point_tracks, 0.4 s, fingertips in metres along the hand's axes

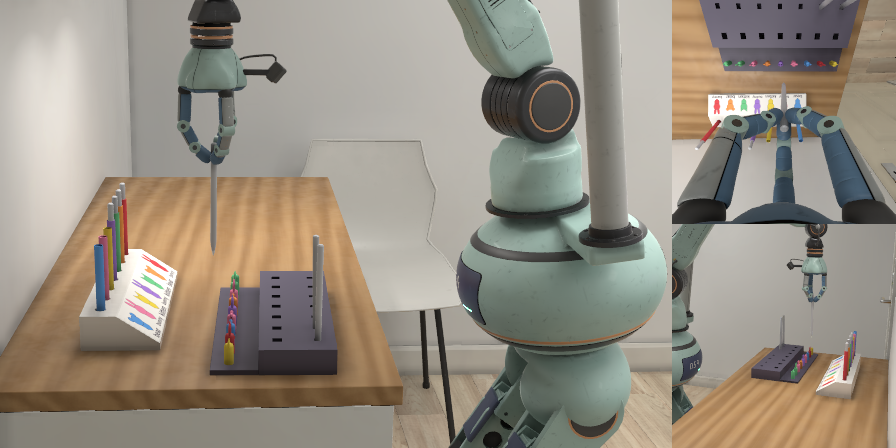R -174 -101 1498, -2 97 25, -44 22 -87, 3, tips 0 -10 146, 9 5 147, -7 4 146. Base. Camera 558, 2 -97 -26
0: (211.0, 66.8, 1.468)
1: (216.2, 150.6, 1.508)
2: (207.6, 153.1, 1.489)
3 thumb: (0.000, -0.010, 0.146)
4 index: (0.009, 0.005, 0.147)
5 middle: (-0.007, 0.004, 0.146)
base: (0.000, 0.000, 0.000)

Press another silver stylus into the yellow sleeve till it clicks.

0: (149.3, 44.4, 1.477)
1: (155.9, 128.2, 1.518)
2: (145.5, 130.6, 1.496)
3 thumb: (0.000, 0.006, 0.137)
4 index: (-0.010, -0.008, 0.133)
5 middle: (0.011, -0.007, 0.133)
